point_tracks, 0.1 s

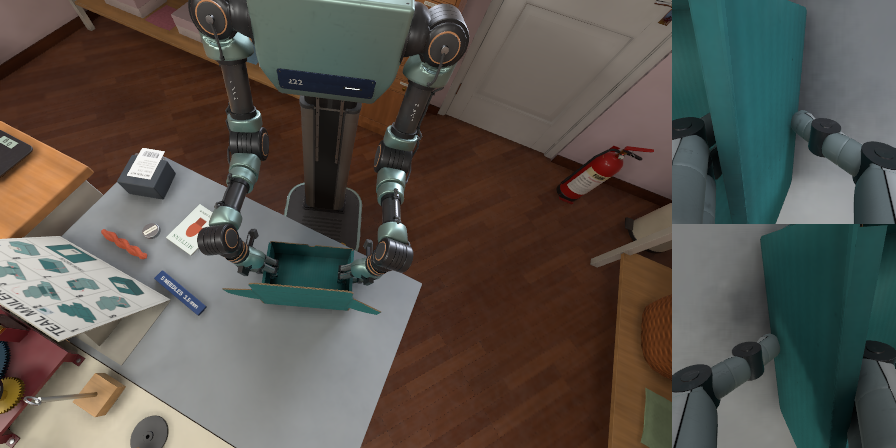R -202 142 906, 31 45 84, 95 -6 -32, 5, tips 0 -11 142, 12 11 145, -12 11 146. L 41 166 909, -40 39 83, 91 25 33, 15, tips 0 14 142, 12 -18 146, -12 -18 146. Base. Camera 914, 7 -44 -90
0: (245.0, 256.3, 0.805)
1: (263.7, 270.6, 0.910)
2: (271.1, 270.6, 0.902)
3: (0.000, -0.011, 0.142)
4: (0.012, 0.011, 0.145)
5: (-0.012, 0.011, 0.146)
10: (368.4, 267.5, 0.810)
11: (353.8, 279.4, 0.915)
12: (343.3, 277.3, 0.903)
13: (0.000, 0.014, 0.142)
14: (0.012, -0.018, 0.146)
15: (-0.012, -0.018, 0.146)
base: (0.000, 0.000, 0.000)

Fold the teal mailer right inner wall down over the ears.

0: (245.1, 256.4, 0.805)
1: (264.5, 270.7, 0.909)
2: (270.4, 270.7, 0.903)
3: (0.000, -0.001, 0.139)
4: (0.012, 0.003, 0.142)
5: (-0.012, 0.002, 0.142)
10: (368.4, 267.4, 0.810)
11: (356.1, 279.8, 0.918)
12: (341.1, 276.7, 0.901)
13: (0.000, 0.025, 0.145)
14: (0.012, -0.022, 0.146)
15: (-0.012, -0.022, 0.146)
